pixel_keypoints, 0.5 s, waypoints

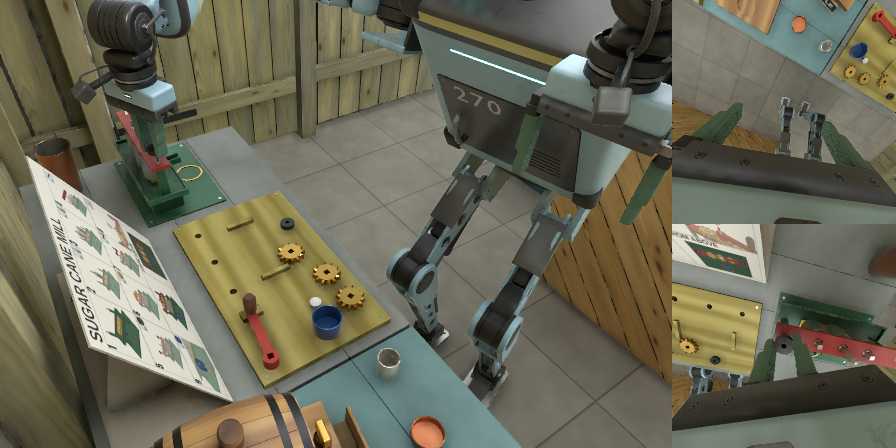R -315 -134 878, -2 75 67, -86 -35 37, 24. L 253 -42 539, -3 74 67, -73 -47 49, 110. Base. Camera 641, 2 -74 -67

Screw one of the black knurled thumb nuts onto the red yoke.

R303293505323391511314386500 L780283500
